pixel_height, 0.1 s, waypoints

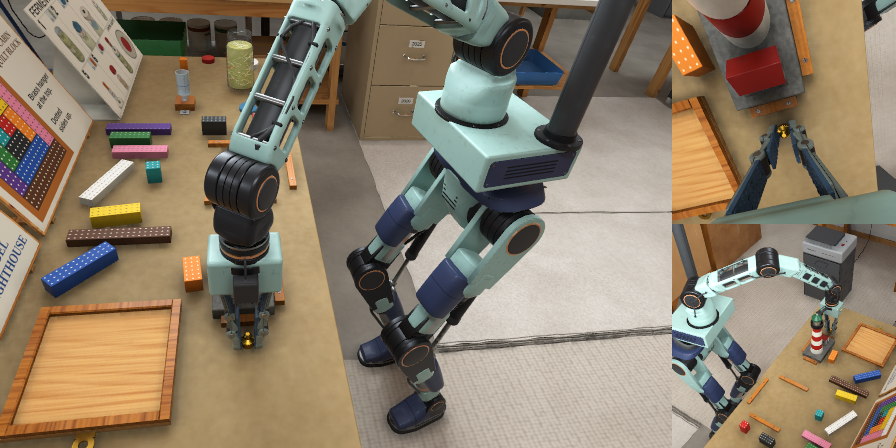R -79 621 472, 0 100 -1, 99 0 16, 19. Camera 644, 6 64 77, 100 -9 0

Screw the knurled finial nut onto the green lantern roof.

R247298098500479500481
